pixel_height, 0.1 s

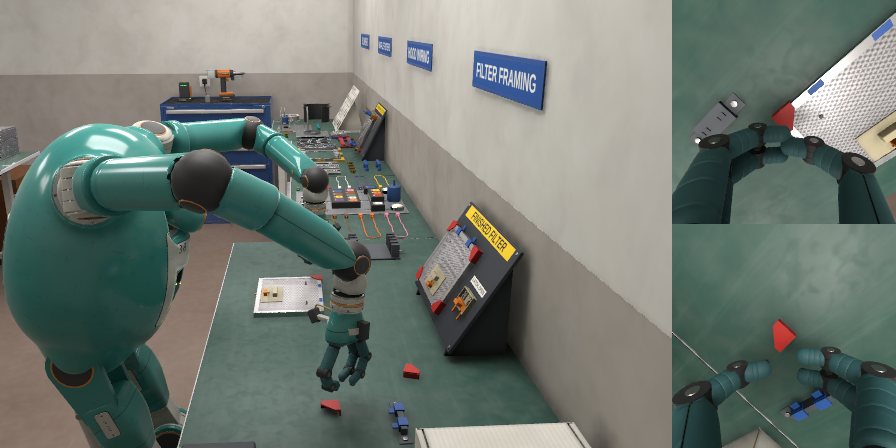R 8 623 996, -7 99 -11, 57 13 81, 24, tips 0 -21 129, 12 20 131, -12 20 131. L -58 625 1610, -1 100 0, -67 -1 -75, 0, tips 0 6 127, 12 -2 129, -12 -3 129. Base. Camera 676, 0 30 95, 100 0 0

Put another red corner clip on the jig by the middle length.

R339387051500500500499t500500500i500499500m500501500 L314263051500500500500t500499500i500501500m500501500 B500500500
